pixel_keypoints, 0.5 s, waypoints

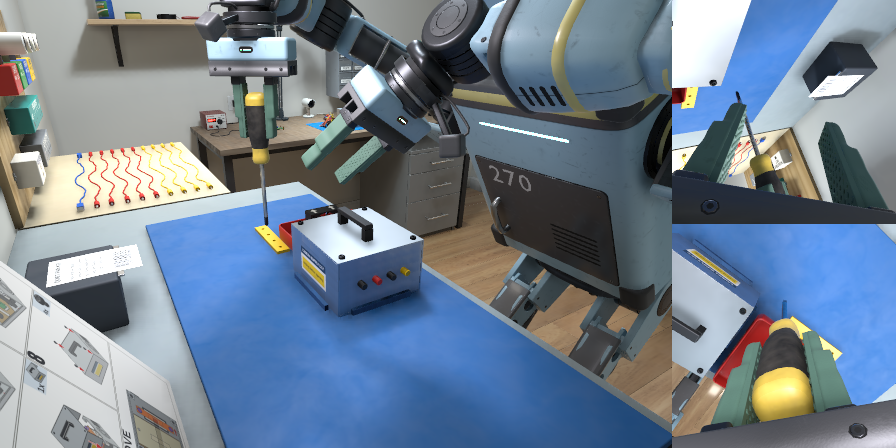R -112 -137 621, 0 92 38, -98 -7 17, 29. L -8 -73 542, -70 59 41, -62 -20 -76, 55. Base. Camera 365, -1 -92 -40

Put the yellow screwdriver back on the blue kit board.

R415222500429357504415356496 L549325630463386601480379611 B500500500
